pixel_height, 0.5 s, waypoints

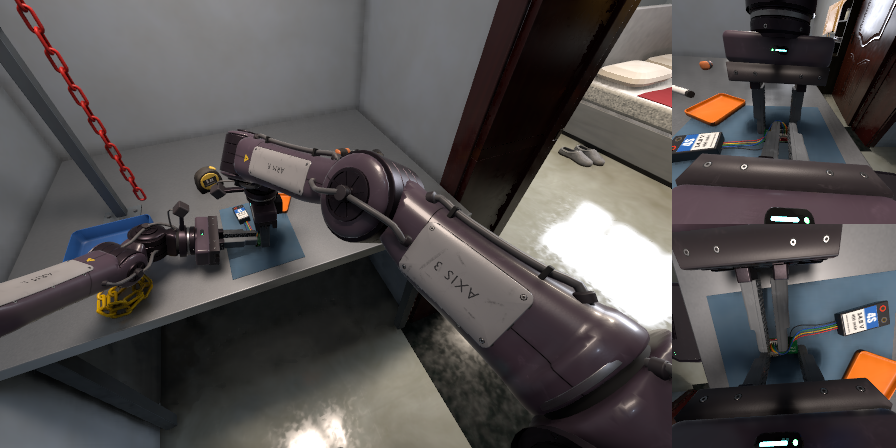R -180 524 481, -13 99 -5, -35 0 94, 39. L -203 510 461, 90 28 32, 33 3 -94, 11. Camera 539, 0 71 71, 100 0 0

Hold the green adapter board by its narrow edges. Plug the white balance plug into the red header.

R263235014500500500489 L250240020498499502499
